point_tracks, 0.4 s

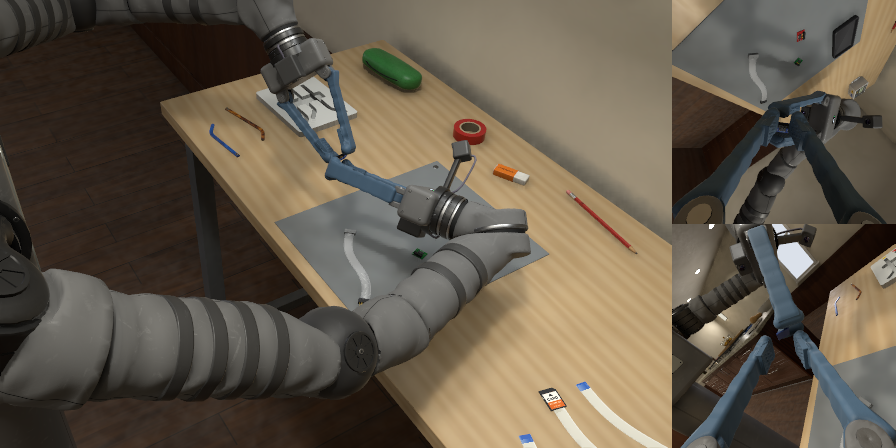R 9 -78 1102, -85 -38 38, 41 0 91, 26. L 3 -112 1115, 45 89 3, 84 -40 -37, 14. Camera 799, 3 -75 -66
0: (412.5, 200.0, 1.057)
1: (334.9, 169.3, 1.081)
2: (347.3, 171.3, 1.123)
10: (301.7, 77.3, 1.112)
11: (346.6, 144.0, 1.109)
12: (328.0, 153.8, 1.122)

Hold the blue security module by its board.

0: (415.4, 199.0, 1.071)
1: (336.4, 171.2, 1.084)
2: (346.9, 169.7, 1.127)
10: (301.7, 77.3, 1.112)
11: (345.5, 144.6, 1.110)
12: (329.2, 153.2, 1.121)
